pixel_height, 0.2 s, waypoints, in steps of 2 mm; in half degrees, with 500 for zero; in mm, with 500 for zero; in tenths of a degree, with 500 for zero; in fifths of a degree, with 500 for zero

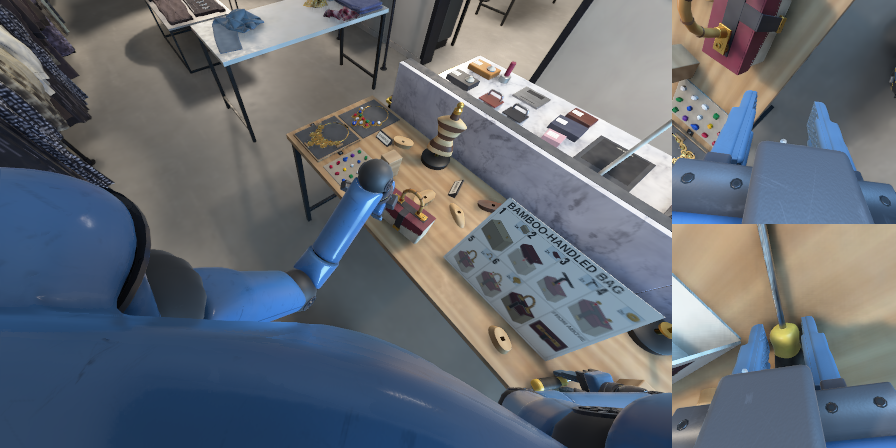R 665 848 -41, -6 98 20, 11 21 -97, 33. L 138 621 414, 23 94 26, -45 34 -83, 50. Base. Head 18 60. Camera 1719, 0 87 50, 100 0 0

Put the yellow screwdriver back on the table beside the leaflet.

R569383444499500499505 L381207549 B500500500 E500500
